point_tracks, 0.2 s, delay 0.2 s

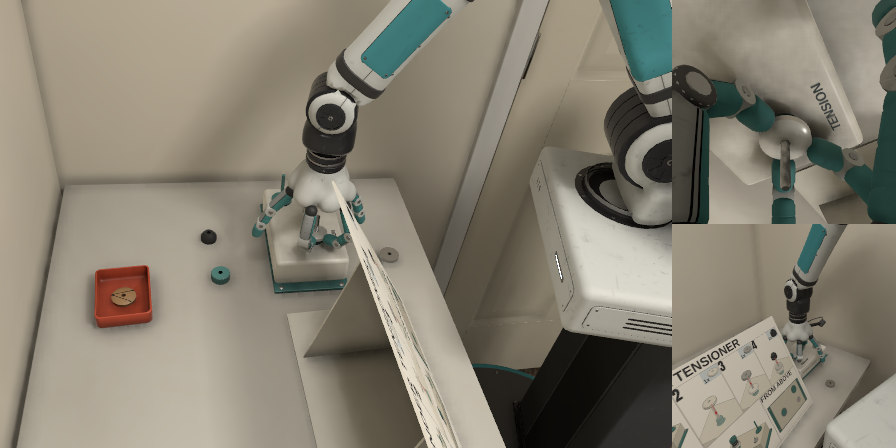R -34 19 1042, -12 74 66, 31 66 -68, 33, tips 0 -24 132, 89 -29 145, 14 21 132, -14 19 132, -89 -29 145. Base. Camera 1550, 12 -74 -66
0: (322.2, 176.9, 0.963)
1: (309.7, 224.0, 1.060)
2: (319.0, 245.5, 1.024)
3: (0.000, -0.024, 0.132)
4: (0.089, -0.029, 0.145)
5: (0.014, 0.021, 0.132)
6: (-0.014, 0.019, 0.132)
7: (-0.089, -0.029, 0.145)
base: (0.000, 0.000, 0.000)

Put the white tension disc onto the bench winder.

0: (322.9, 172.4, 0.958)
1: (309.4, 218.3, 1.058)
2: (320.6, 243.4, 1.016)
3: (0.000, -0.029, 0.132)
5: (0.018, 0.024, 0.132)
6: (-0.016, 0.022, 0.131)
7: (-0.090, -0.029, 0.145)
